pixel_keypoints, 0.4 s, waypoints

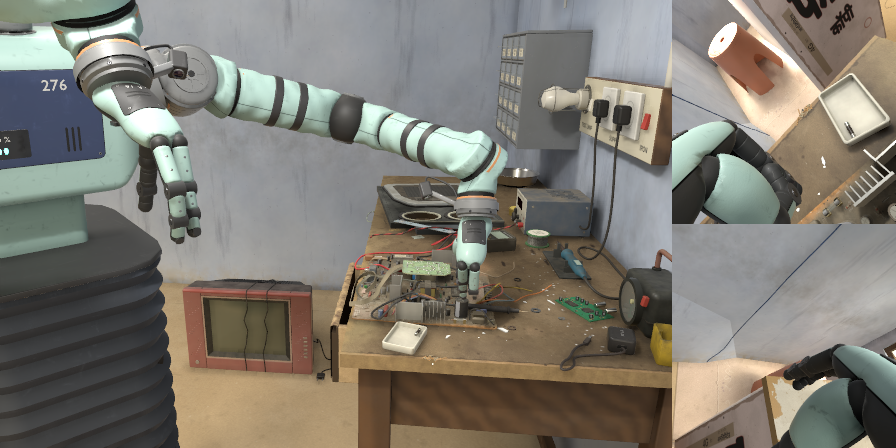R -151 -9 491, 0 96 30, 61 23 -76, 81, tips 13 -10 103, 18 89 104, 3 90 105. L 198 104 863, 4 86 51, 13 -51 85, 0, tips 21 -39 69, 14 -43 105, 5 -37 64. Camera 422, -1 -96 -30

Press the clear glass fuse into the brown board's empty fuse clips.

R315273501309466501352503501 L631511512t497502498i500503499m500500500
